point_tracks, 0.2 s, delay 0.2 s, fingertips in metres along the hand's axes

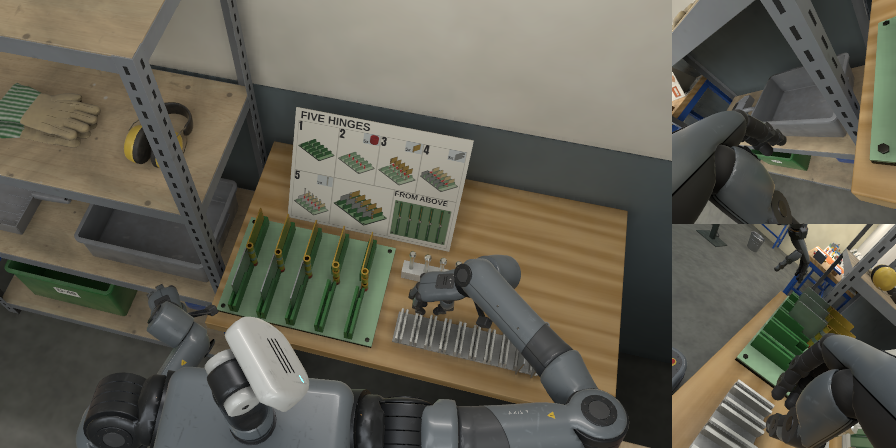R 205 184 1511, 0 50 87, -97 -21 12, 14, tips 17 32 124, 25 63 125, 6 62 124, -13 40 67. L -363 211 1604, 3 51 86, 48 75 -46, 96, tips 17 13 122, 29 -106 123, 6 -107 125, -18 -107 121. Base. Camera 1537, -3 -50 -86
0: (436.2, 284.4, 1.407)
1: (437.0, 309.5, 1.509)
2: (421.5, 305.9, 1.514)
3 thumb: (0.017, 0.032, 0.124)
4 index: (0.025, 0.063, 0.125)
5 middle: (0.006, 0.062, 0.124)
6 ring: (-0.013, 0.040, 0.067)
10: (165.3, 292.4, 1.501)
11: (187.3, 334.9, 1.578)
12: (168.5, 294.2, 1.631)
13 thumb: (0.017, 0.013, 0.122)
14 index: (0.029, -0.106, 0.123)
15 middle: (0.006, -0.107, 0.125)
16 ring: (-0.018, -0.107, 0.121)
base: (0.000, 0.000, 0.000)

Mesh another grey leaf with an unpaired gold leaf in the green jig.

0: (484.4, 298.2, 1.397)
1: (482.7, 322.8, 1.499)
2: (466.7, 319.0, 1.503)
6 ring: (-0.013, 0.041, 0.066)
10: (165.5, 292.4, 1.501)
11: (187.4, 334.9, 1.578)
12: (168.6, 294.2, 1.631)
